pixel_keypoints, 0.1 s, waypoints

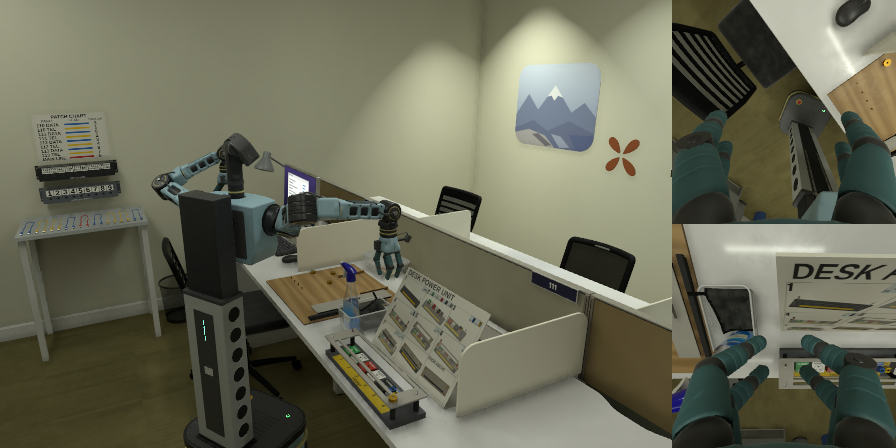R 181 168 1742, 2 96 27, 44 23 -87, 34, tips 18 -25 131, 19 25 131, -19 25 131, -19 -25 131. L -497 -110 2324, 2 96 29, 97 6 -24, 112, tips 19 66 131, 19 -66 131, -19 -66 131, -19 66 131. Base. Camera 1672, -2 -96 -28

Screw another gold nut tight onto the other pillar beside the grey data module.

R547503563542545564552553562t500500500i500500500m500500500r500500500 L390425500405464500379462500 B500500500
